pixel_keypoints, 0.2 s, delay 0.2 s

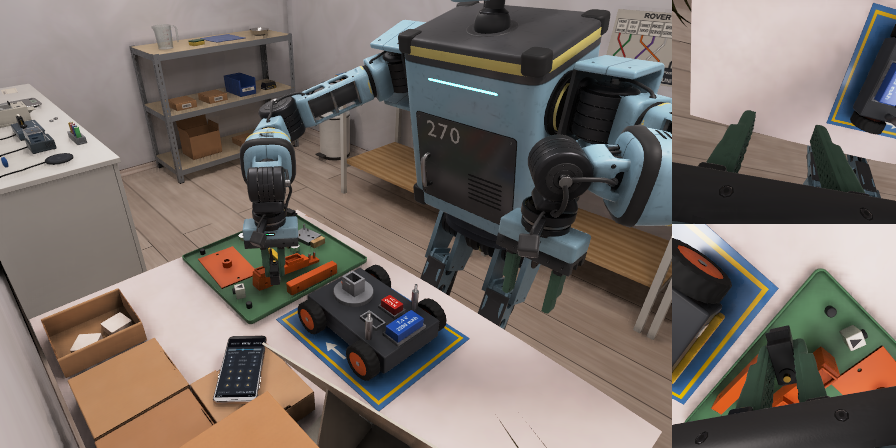R -134 101 1033, 1 86 51, -100 5 -6, 19. L 294 106 719, 2 86 51, -66 -37 65, 55. Base. Camera 1517, -2 -86 -51

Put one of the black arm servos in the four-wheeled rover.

R476502432483574438474578435 L706502499 B500500500
